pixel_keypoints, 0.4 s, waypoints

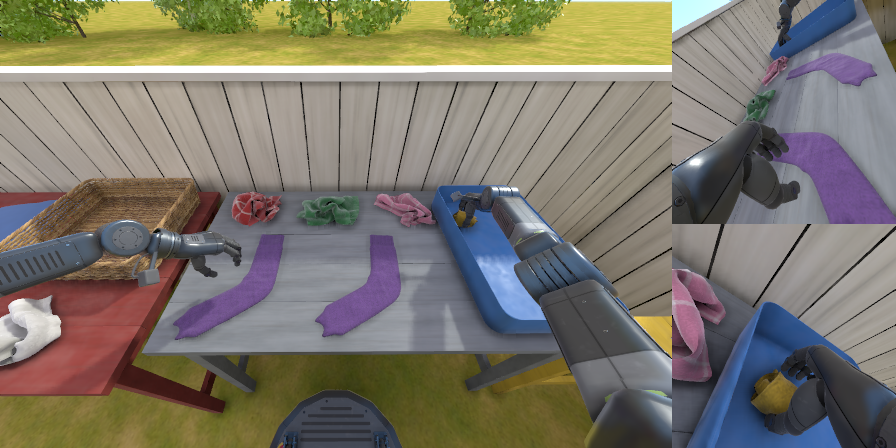R 475 -28 833, 7 63 77, 24 -76 60, 66, tips 15 6 125, 21 87 125, 4 87 125, -12 87 122, -28 90 109. L -295 115 594, 7 66 75, -81 48 -34, 45, tips 15 -17 124, 21 -76 125, 4 -77 126, -12 -77 121, -28 -80 109. Base. Head 0 43. Camera 1386, 0 -70 -71

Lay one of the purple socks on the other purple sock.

R651435419635483444633459432t500500500i500500500m500499500r500500500l500500500 L365522500375574498401552502t500500500i500500500m500500500r500500500l500500500 B500500500
